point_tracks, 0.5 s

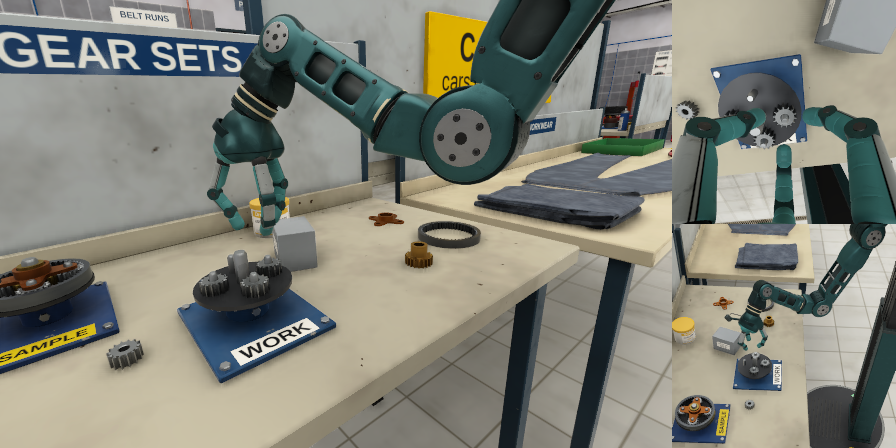R -118 -7 532, 5 95 32, 100 -5 -4, 47, tips 0 -31 152, 28 16 153, -28 16 153. Base. Camera 295, -5 -95 -31
0: (247.3, 138.5, 0.494)
1: (236.3, 219.7, 0.534)
2: (279.6, 217.7, 0.531)
3: (0.000, -0.031, 0.152)
4: (0.028, 0.016, 0.153)
5: (-0.028, 0.016, 0.153)
base: (0.000, 0.000, 0.000)

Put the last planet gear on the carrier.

0: (246.7, 140.6, 0.502)
1: (236.0, 220.8, 0.540)
2: (278.8, 218.6, 0.538)
3: (0.000, -0.032, 0.152)
5: (-0.027, 0.015, 0.152)
base: (0.109, 0.000, -0.002)
